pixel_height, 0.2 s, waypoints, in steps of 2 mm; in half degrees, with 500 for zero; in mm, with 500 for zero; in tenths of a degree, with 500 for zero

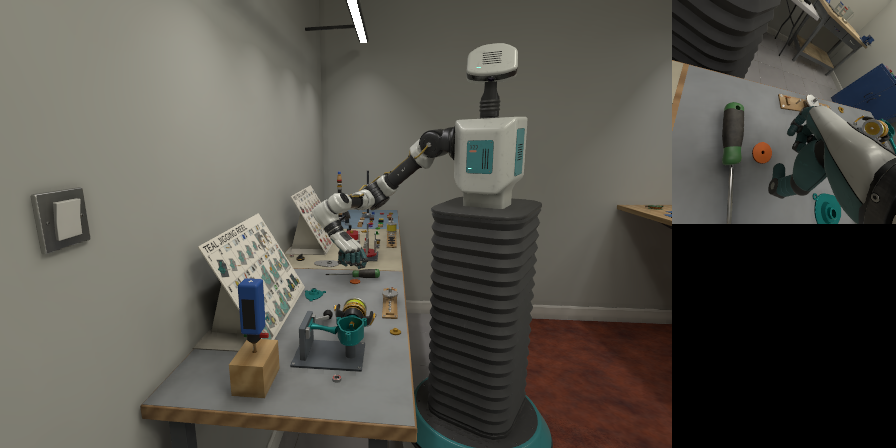R 49 445 1305, 2 100 2, 76 -1 -65, 29, tips 16 16 107, 16 77 107, 6 43 75, -10 40 66, -22 39 60. Base. Camera 1300, 0 21 98, 100 2 0

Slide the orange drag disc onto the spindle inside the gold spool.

R351268427499496502500t500500500i500500500m500500500r500500500l500500500 B500500500
